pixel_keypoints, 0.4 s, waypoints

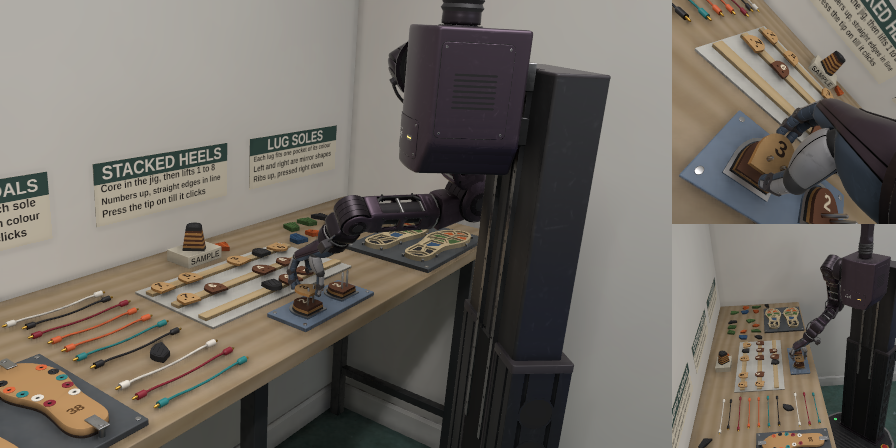R -61 132 1360, -5 95 30, -80 -22 56, 46, tips 13 9 105, 21 68 105, 5 69 105, -9 36 47, -18 35 43. Base. Camera 601, 5 -95 -30

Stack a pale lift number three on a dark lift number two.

R472519503479604506460594500t501512499i498494500m500493499r500500500l500500500 B500500500
